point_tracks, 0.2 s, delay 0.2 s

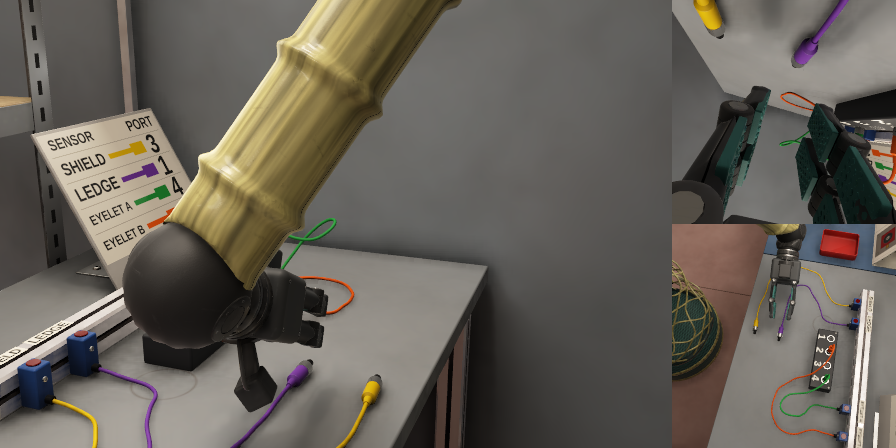R -43 89 741, 25 21 95, -96 -8 27, 34. Camera 375, 0 -96 -28
0: (246.0, 301.7, 0.627)
1: (317.2, 318.9, 0.734)
2: (264.5, 312.7, 0.748)

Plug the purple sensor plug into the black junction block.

0: (241.8, 341.3, 0.653)
1: (317.3, 354.0, 0.755)
2: (267.4, 346.0, 0.773)
